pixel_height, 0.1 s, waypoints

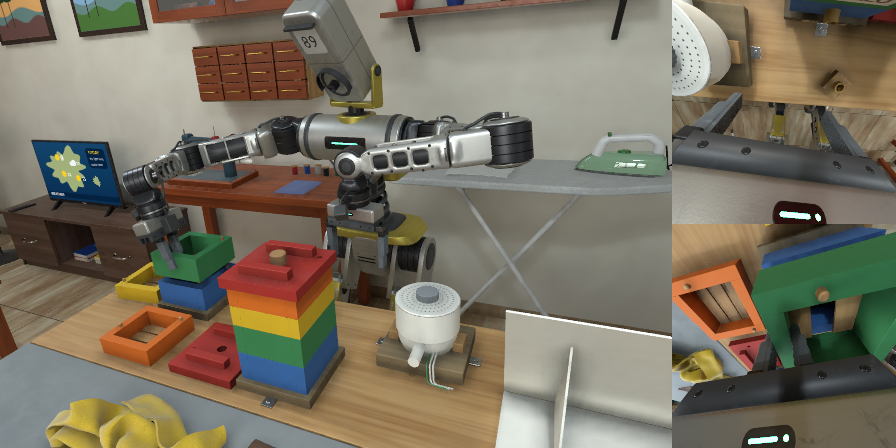R -418 465 972, 24 96 -12, 41 1 91, 20. L 16 435 880, 0 100 0, -84 0 54, 110. Base. Camera 607, -3 38 93, 100 7 0

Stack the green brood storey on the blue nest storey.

R177267125501500500480 L357255172 B500500500
